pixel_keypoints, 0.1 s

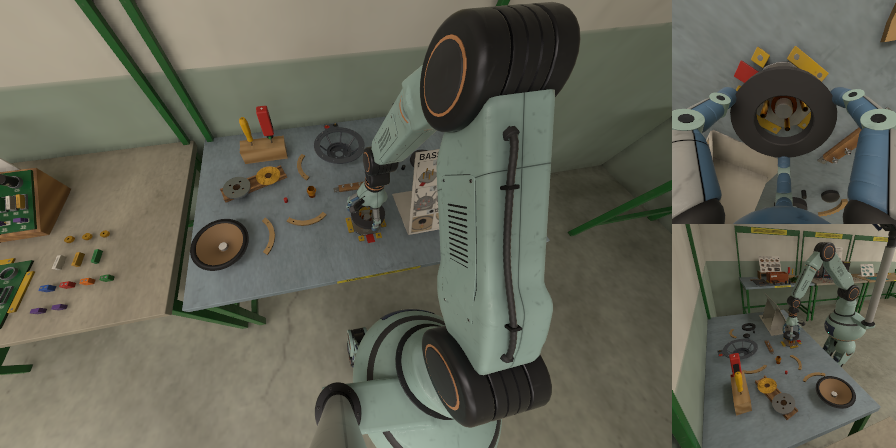R 114 -42 793, 0 49 87, -27 -84 47, 112, tips 0 -64 147, 55 32 147, -55 32 147. Base. Camera 751, 0 -48 -87

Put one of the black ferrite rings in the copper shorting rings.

R536451504536502508526462499t500528499i461478494m537481495 B500500500
